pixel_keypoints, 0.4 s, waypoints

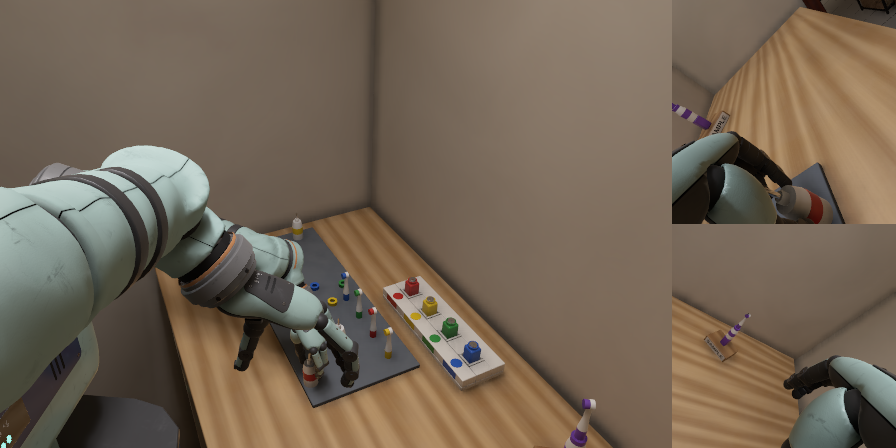R -39 131 501, 1 84 54, 99 4 -9, 81, tips 13 -10 103, 18 89 104, 3 90 105. L -46 254 964, 2 84 54, -64 -41 65, 18, tips 12 -18 104, 13 -61 105, 5 -37 62. Base. Camera 1586, -2 -84 -54

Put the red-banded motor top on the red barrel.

R450554500 L471636500469703497478718503t500494500i500509500m500500500 B500500500
